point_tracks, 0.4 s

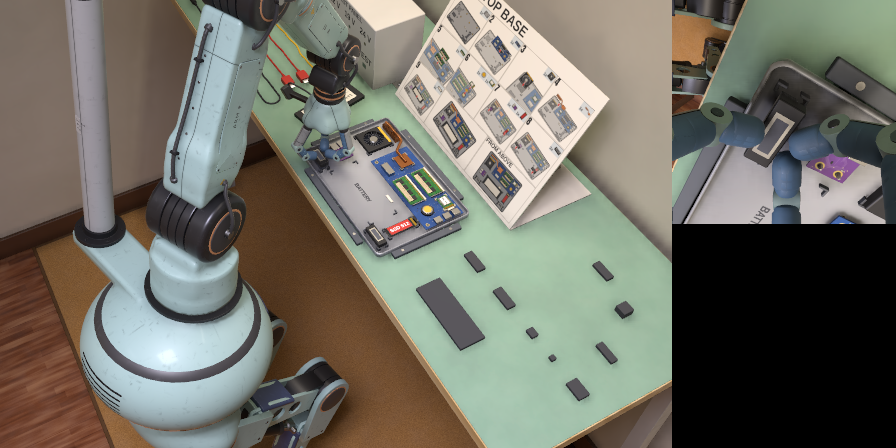R -26 -136 1622, -9 67 74, 87 -31 38, 14, tips 0 -21 134, 8 8 131, -9 8 131. Base. Camera 1199, 0 -63 -78
0: (326.7, 106.9, 1.533)
1: (314.1, 156.2, 1.615)
2: (329.2, 151.5, 1.628)
3: (0.000, -0.021, 0.134)
4: (0.008, 0.008, 0.131)
5: (-0.009, 0.008, 0.131)
base: (0.000, 0.000, 0.000)

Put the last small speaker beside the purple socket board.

0: (326.6, 107.8, 1.535)
1: (316.8, 156.1, 1.620)
2: (325.7, 153.4, 1.627)
3: (0.000, -0.016, 0.130)
4: (0.007, 0.004, 0.130)
5: (-0.008, 0.005, 0.130)
